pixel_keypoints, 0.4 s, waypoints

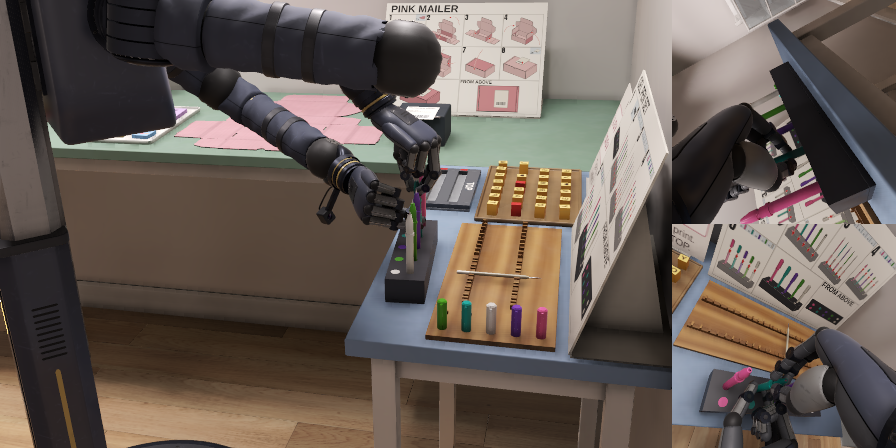R 132 -63 1357, 5 91 40, 86 17 -49, 2, tips 15 36 124, 24 51 125, 6 54 126, -10 43 56, -22 42 51. L 133 -4 1384, 94 30 -16, 28 -40 88, 0, tips 15 -38 123, 17 -57 125, 6 -45 63, -10 -43 56, -22 -42 51. Base. Camera 615, -5 -92 -39

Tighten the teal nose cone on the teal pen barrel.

R579334500571439501588443498t500496500i500505500m500505500r500500500l501499501 L511463500580491500578498500t506481492i503520491m500500500r500500500l500500500 B500500500
